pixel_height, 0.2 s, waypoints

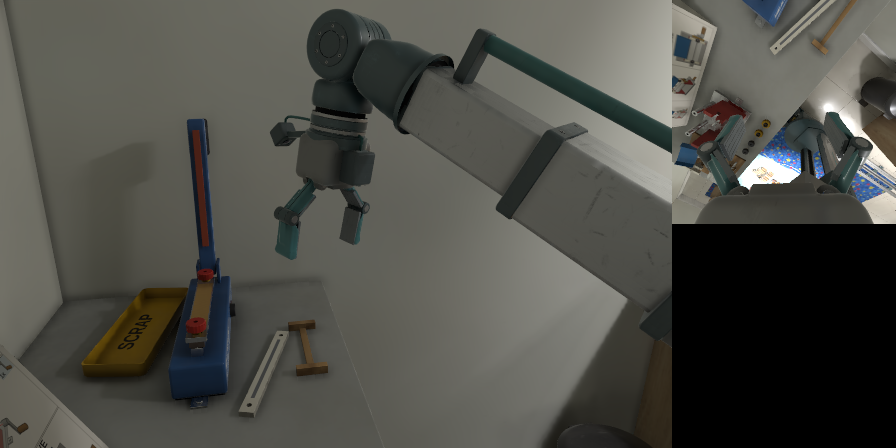R -21 203 541, -16 99 0, 67 11 73, 96. Base. Camera 458, 0 30 95, 100 1 0

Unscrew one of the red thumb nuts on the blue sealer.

R311250250498512499460 B500500500
